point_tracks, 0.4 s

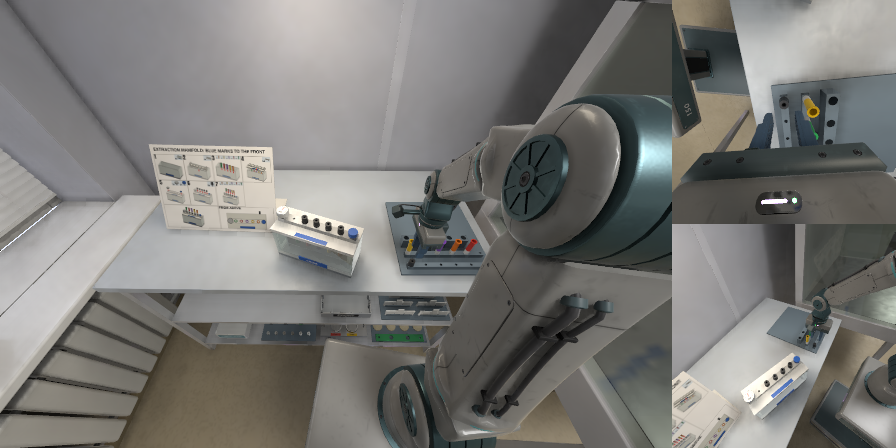R 237 72 648, 0 67 74, 0 -74 67, 31. Base. Camera 641, 0 -68 -74
0: (429.8, 219.3, 0.559)
1: (419.1, 255.2, 0.631)
2: (414.8, 240.9, 0.665)
base: (0.000, 0.000, 0.000)

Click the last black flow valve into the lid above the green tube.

0: (427.2, 225.0, 0.575)
1: (417.0, 259.3, 0.646)
2: (413.0, 245.2, 0.681)
